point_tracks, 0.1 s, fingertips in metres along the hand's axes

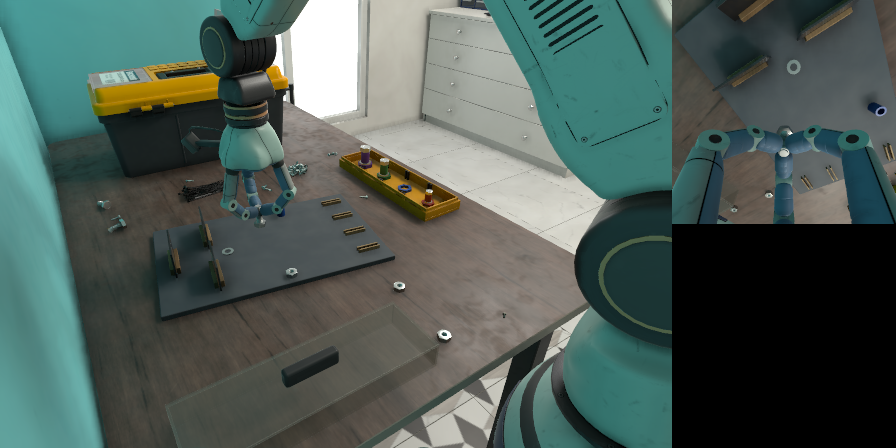R -122 -16 695, 1 85 52, 61 -42 67, 6, tips 0 -10 132, 9 5 132, -10 6 132. Base. Camera 453, -1 -85 -53
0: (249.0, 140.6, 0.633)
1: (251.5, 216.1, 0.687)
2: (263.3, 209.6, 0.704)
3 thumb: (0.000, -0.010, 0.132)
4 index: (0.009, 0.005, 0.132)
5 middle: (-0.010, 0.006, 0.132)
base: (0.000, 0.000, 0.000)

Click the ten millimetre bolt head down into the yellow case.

0: (276.9, 131.8, 0.662)
1: (279.0, 204.1, 0.718)
2: (287.3, 199.3, 0.731)
3 thumb: (0.000, -0.008, 0.130)
4 index: (0.006, 0.004, 0.129)
5 middle: (-0.006, 0.003, 0.129)
